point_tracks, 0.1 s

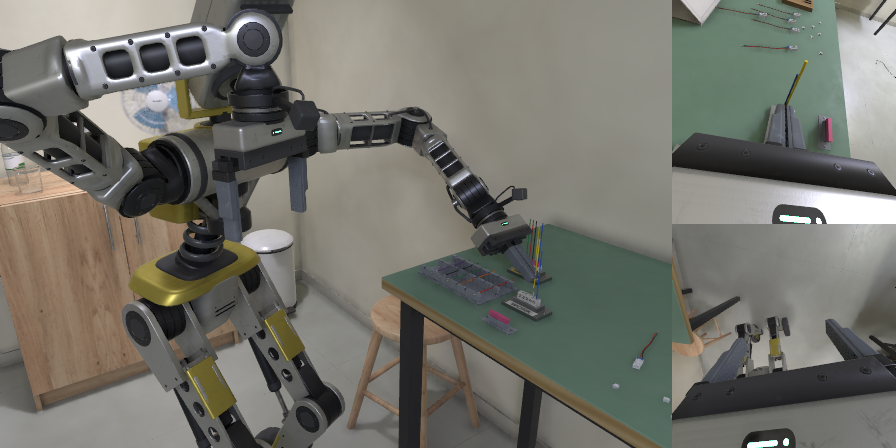R -85 -10 666, 3 94 35, -57 30 -76, 110. L 374 97 1028, 45 78 -44, -85 21 -49, 1. Base. Camera 534, -3 -94 -35
0: (259.4, 117.7, 0.624)
1: (299.5, 200.4, 0.715)
2: (229.2, 231.0, 0.616)
10: (493.7, 224.6, 1.080)
11: (525.9, 274.8, 1.023)
12: (533.2, 272.1, 1.033)
base: (0.000, 0.000, 0.000)

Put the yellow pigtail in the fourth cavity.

10: (493.4, 227.4, 1.082)
11: (525.8, 277.6, 1.025)
12: (532.7, 274.9, 1.035)
